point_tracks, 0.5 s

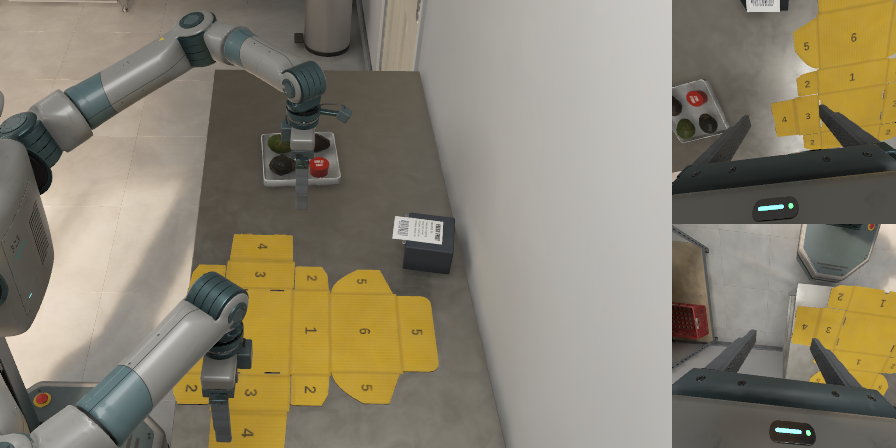R -178 297 1261, -4 72 69, 0 -69 72, 101. L -73 -89 1681, -4 72 69, 0 69 -72, 128. Base. Camera 1316, 4 -72 -69
0: (221.9, 360.3, 1.178)
1: (222.3, 437.0, 1.218)
2: (229.8, 373.2, 1.305)
10: (302.2, 138.1, 1.598)
11: (300.7, 204.9, 1.627)
12: (302.7, 160.7, 1.734)
base: (0.000, 0.000, 0.000)

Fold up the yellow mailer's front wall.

0: (184.8, 320.5, 1.295)
1: (168.2, 382.4, 1.345)
2: (210.1, 345.8, 1.408)
10: (290.4, 183.3, 1.604)
11: (271.4, 247.3, 1.620)
12: (318.0, 217.3, 1.713)
